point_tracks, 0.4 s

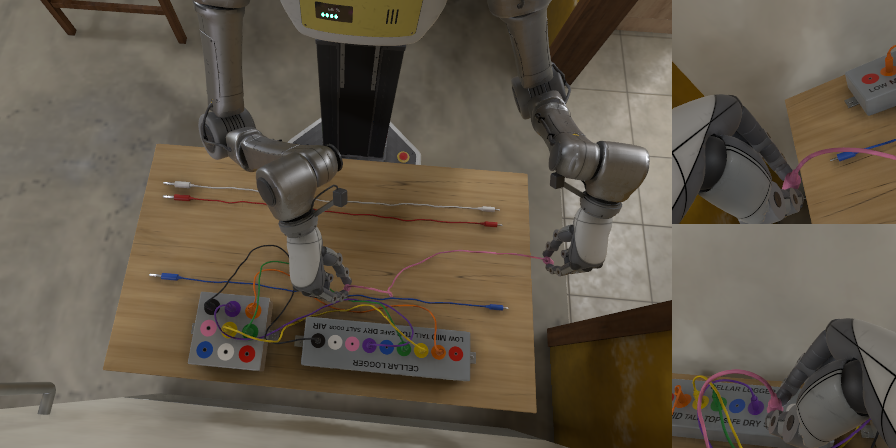R 14 115 850, 56 40 73, -27 92 -30, 0, tips 17 39 134, 17 62 135, 7 48 68, -11 46 61. L 431 72 931, -17 32 93, -7 -95 31, 3, tips 16 -37 134, 17 -64 135, 7 -48 70, -11 -46 62. Base. Camera 1045, -1 -31 -95
0: (303.3, 263.6, 0.763)
1: (344.2, 280.4, 0.853)
2: (341.3, 290.8, 0.847)
3: (0.017, 0.039, 0.134)
4: (0.017, 0.062, 0.135)
5: (0.007, 0.048, 0.068)
6: (-0.011, 0.046, 0.061)
10: (590.0, 241.9, 0.819)
11: (548.2, 253.4, 0.934)
12: (550.6, 264.3, 0.927)
13: (0.016, -0.037, 0.134)
14: (0.017, -0.064, 0.135)
15: (0.007, -0.048, 0.070)
16: (-0.011, -0.046, 0.062)
base: (0.000, 0.000, 0.000)

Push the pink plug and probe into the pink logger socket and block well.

0: (309.9, 315.3, 0.763)
1: (350.2, 327.0, 0.853)
2: (347.4, 337.7, 0.847)
3: (0.018, 0.052, 0.130)
4: (0.019, 0.050, 0.131)
5: (0.007, 0.048, 0.067)
6: (-0.011, 0.046, 0.060)
10: (589.8, 241.8, 0.819)
11: (548.1, 253.9, 0.934)
12: (550.3, 263.6, 0.928)
13: (0.017, -0.043, 0.133)
14: (0.017, -0.059, 0.134)
